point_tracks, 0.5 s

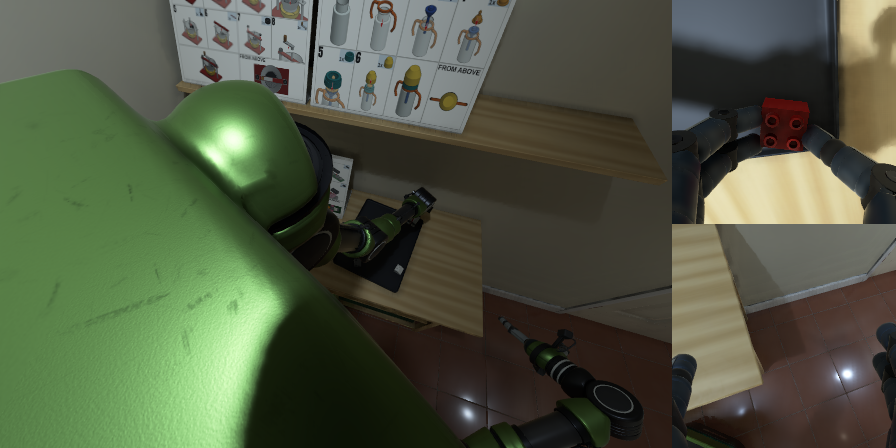R 586 333 674, 43 -3 90, 83 40 -38, 126, tips 0 -75 146, 12 74 147, -12 74 147. L 370 -21 1055, 1 51 86, 65 -65 38, 25, tips 0 21 144, 12 -22 146, -12 -22 146. Base. Head 58 59. Camera 1805, 0 -51 -86
0: (546.6, 356.4, 0.566)
1: (502.5, 320.1, 0.702)
2: (559.3, 348.6, 0.646)
3: (0.000, -0.075, 0.146)
4: (0.012, 0.074, 0.147)
5: (-0.012, 0.074, 0.147)
10: (421.9, 203.7, 0.952)
11: (416.1, 215.5, 1.063)
12: (411.1, 221.7, 1.046)
13: (0.000, 0.021, 0.144)
14: (0.012, -0.022, 0.146)
15: (-0.012, -0.022, 0.146)
base: (0.000, 0.000, 0.000)
head: (1.017, 1.033)

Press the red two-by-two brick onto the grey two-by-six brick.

0: (546.6, 356.6, 0.565)
1: (502.5, 320.2, 0.702)
2: (559.3, 348.7, 0.646)
10: (411.3, 202.2, 0.946)
11: (404.9, 215.6, 1.054)
12: (402.8, 220.5, 1.039)
13: (0.000, -0.001, 0.135)
14: (0.012, -0.004, 0.140)
15: (-0.012, -0.004, 0.140)
